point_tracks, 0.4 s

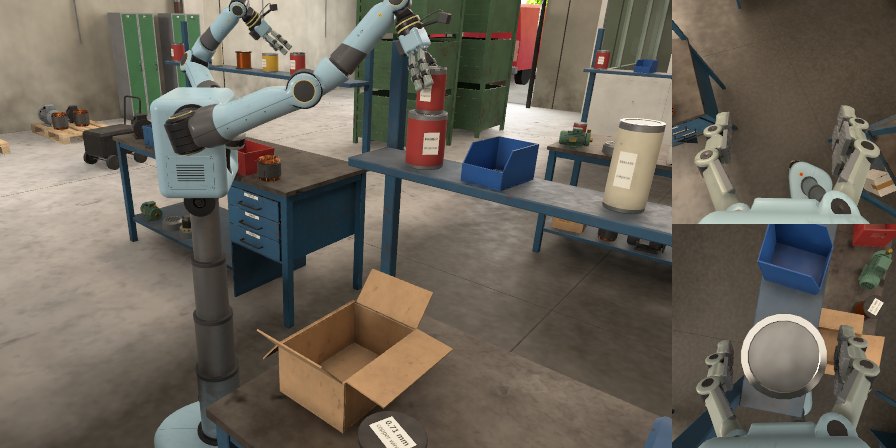R 248 -350 1316, 42 90 9, -49 31 -81, 103. L -209 -683 2052, 65 54 54, 43 32 -84, 104. Camera 914, 2 -93 -37
0: (414.0, 40.0, 1.305)
1: (441.2, 82.3, 1.367)
2: (424.6, 86.9, 1.266)
10: (259.9, 26.9, 1.987)
11: (287.5, 50.2, 1.999)
12: (276.7, 48.8, 2.104)

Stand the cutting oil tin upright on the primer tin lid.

0: (410.6, 31.6, 1.303)
1: (438.7, 74.0, 1.363)
2: (421.8, 77.9, 1.262)
